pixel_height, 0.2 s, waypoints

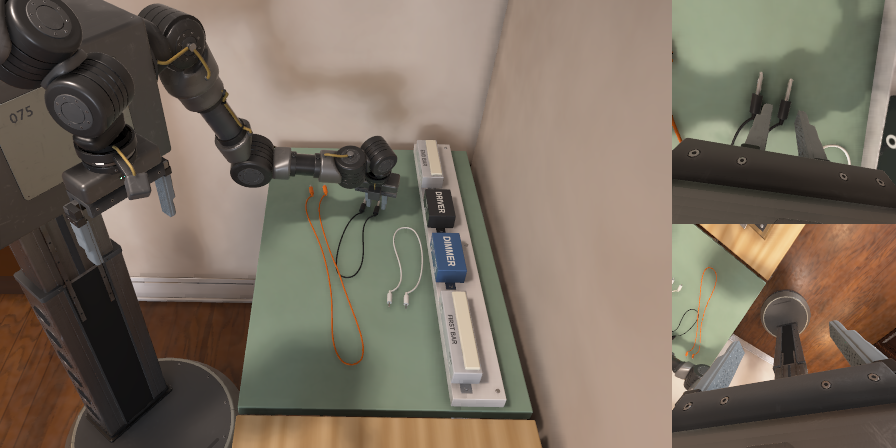R -264 559 570, 0 100 0, -63 0 -78, 110. L 132 1067 1206, 6 97 25, 97 1 -25, 30. Base. Camera 1107, 1 69 72, 100 -2 0

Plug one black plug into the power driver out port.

R132229548 L375206026500499500500
